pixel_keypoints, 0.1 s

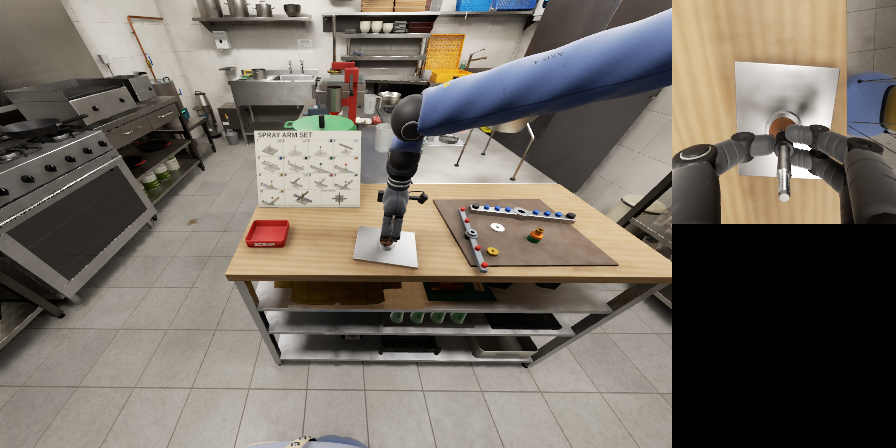R 168 30 720, 0 76 65, -19 64 -75, 10, tips 0 -20 159, 15 11 160, -15 14 161. Base. Camera 1410, 0 -76 -65

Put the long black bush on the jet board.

R559451464553497463553503473t500505498i500496498m500493497 B500500500
